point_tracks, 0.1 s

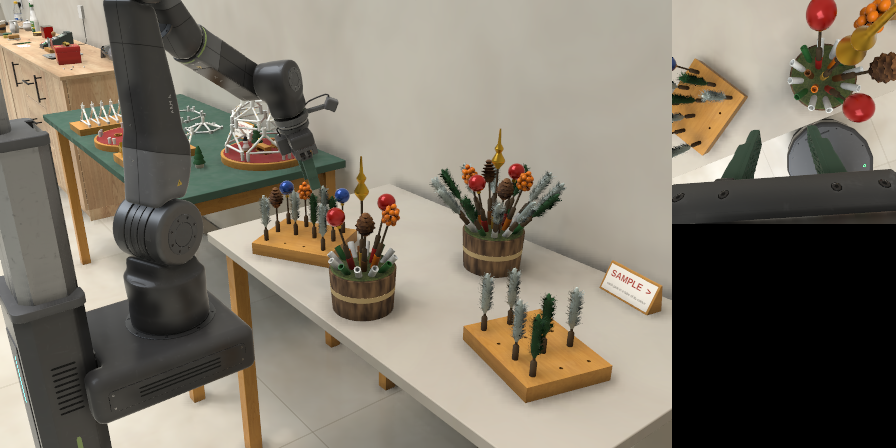R -53 -97 1450, 26 83 50, 29 43 -86, 50. Base. Camera 756, -3 -92 -39
0: (293.7, 126.8, 1.390)
1: (305.9, 171.4, 1.480)
2: (314.3, 183.5, 1.420)
base: (0.000, 0.000, 0.000)

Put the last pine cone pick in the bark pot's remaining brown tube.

0: (287.8, 122.6, 1.436)
1: (298.5, 166.6, 1.525)
2: (307.5, 177.8, 1.465)
